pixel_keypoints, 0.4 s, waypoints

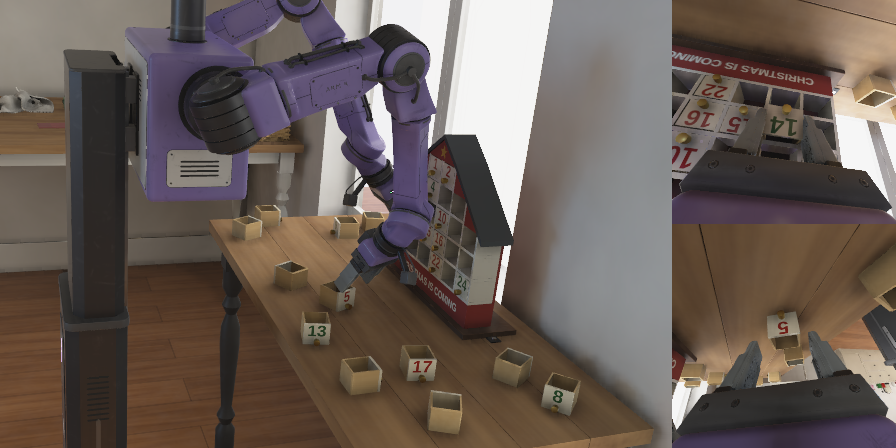R 38 114 1670, -49 61 63, -68 19 -71, 66. L 154 -6 1812, 47 75 47, -35 -34 87, 49. Base. Camera 1505, 9 -94 -33

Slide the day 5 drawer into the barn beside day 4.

R548530500 L544432500561485503576504496 B500500500
